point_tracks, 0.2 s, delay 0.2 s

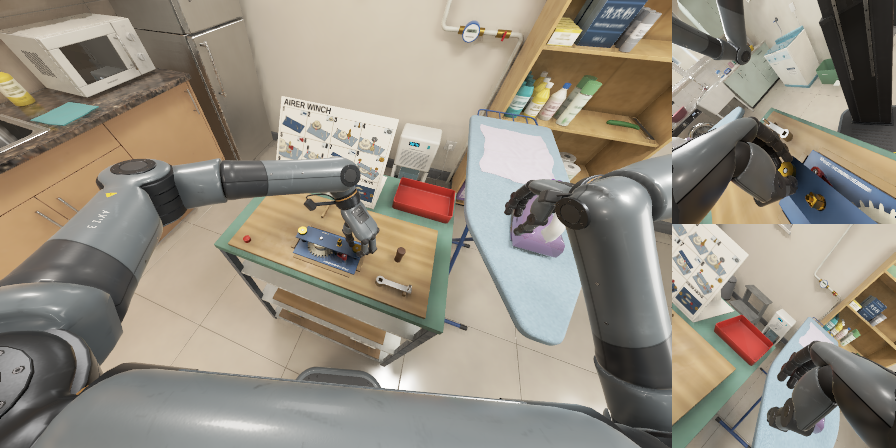R 397 -9 490, -1 61 80, 25 -77 59, 38, tips 17 19 124, 26 74 125, 6 74 125, -13 40 67. L 58 65 631, -2 61 79, -71 -57 42, 18, tips 17 -29 123, 25 -64 124, 6 -64 124, -13 -42 57. Camera 615, 0 -61 -79
0: (561.0, 176.3, 0.394)
1: (519.7, 229.1, 0.473)
2: (513.6, 208.9, 0.507)
3: (0.017, 0.019, 0.124)
4: (0.026, 0.074, 0.125)
5: (0.006, 0.074, 0.125)
6: (-0.013, 0.040, 0.067)
10: (360.1, 219.8, 0.536)
11: (350.6, 242.1, 0.639)
12: (360.7, 250.4, 0.623)
13: (0.017, -0.029, 0.123)
14: (0.025, -0.064, 0.124)
15: (0.006, -0.064, 0.124)
16: (-0.013, -0.042, 0.057)

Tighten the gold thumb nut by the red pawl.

0: (561.3, 176.4, 0.395)
1: (520.0, 229.2, 0.473)
2: (513.8, 209.0, 0.507)
6: (-0.013, 0.041, 0.067)
10: (360.0, 219.4, 0.537)
11: (353.5, 242.8, 0.638)
12: (357.0, 249.4, 0.625)
13: (0.018, -0.044, 0.119)
14: (0.024, -0.056, 0.122)
15: (0.006, -0.056, 0.122)
16: (-0.013, -0.041, 0.058)
